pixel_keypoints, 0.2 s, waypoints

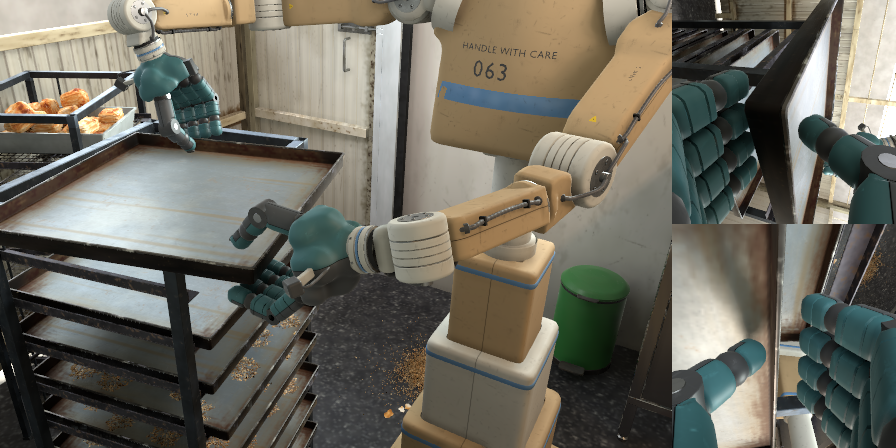R -309 -193 1302, 33 81 49, 23 -57 79, 28, tips 0 -30 180, 43 24 183, 14 24 183, -14 24 183, -43 24 183. L -120 46 863, -83 7 55, -27 -92 -29, 39, tips 0 27 180, 43 -39 183, 14 -39 183, -14 -39 183, -43 -39 183. Camera 1594, 0 -90 -44

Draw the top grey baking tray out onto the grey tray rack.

R319286503332372509345352514t500490501i500501500m500501500r500502500l500501500 L484542500408508496424583503t500515500i500495500m500495500r500495500l500495500
